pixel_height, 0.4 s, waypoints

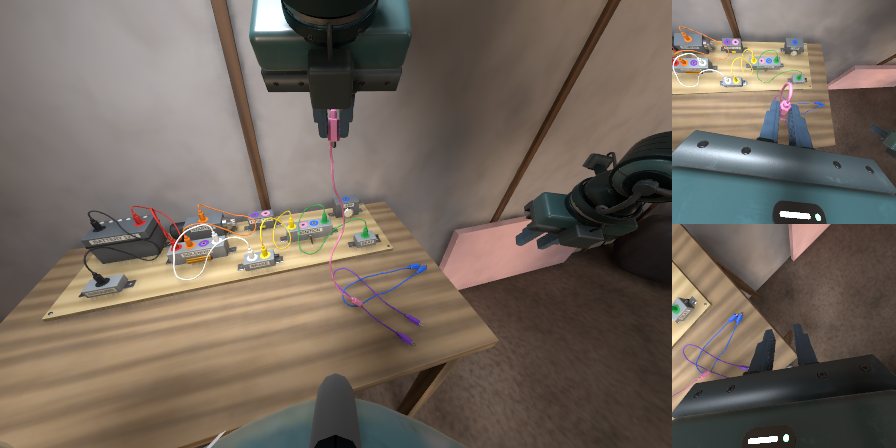R 381 292 321, 10 90 42, 97 1 -26, 26. L -3 72 287, 1 78 63, 100 -1 0, 13. Base. Head 0 38. Camera 508, 0 62 79, 100 0 0

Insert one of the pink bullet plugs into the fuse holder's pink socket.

R532240215 L312197318502500500487 B500500500
